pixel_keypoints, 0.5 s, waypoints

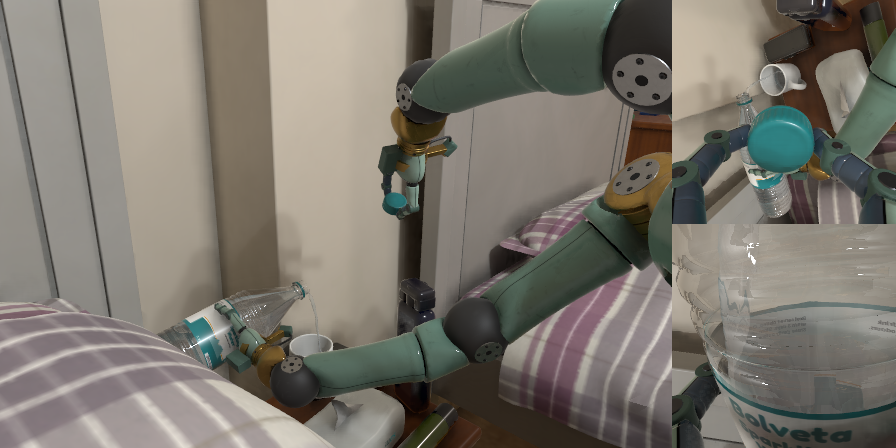R -173 155 803, -69 -31 65, 6 87 48, 77, tips 0 -30 99, 0 58 89. L 77 -26 680, -12 67 74, 38 72 -59, 24, tips 0 16 96, 0 -19 96. Camera 605, 0 -95 -32

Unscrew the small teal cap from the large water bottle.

R435703501382617505393678497t500535487i500423487 L579360500563481506553457494t500472483i500539472
